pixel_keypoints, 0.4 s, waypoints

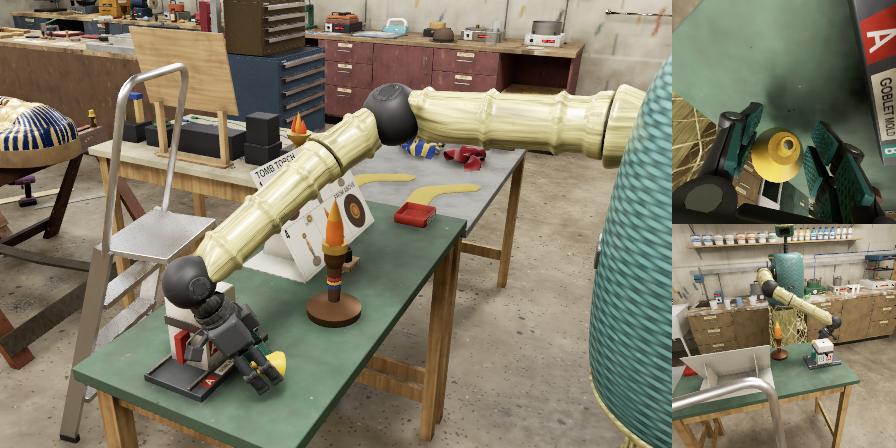R -133 264 1076, 46 74 50, -32 -39 86, 55. Camera 733, 1 -91 -41

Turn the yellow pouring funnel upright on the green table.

R393662509433741514425709504
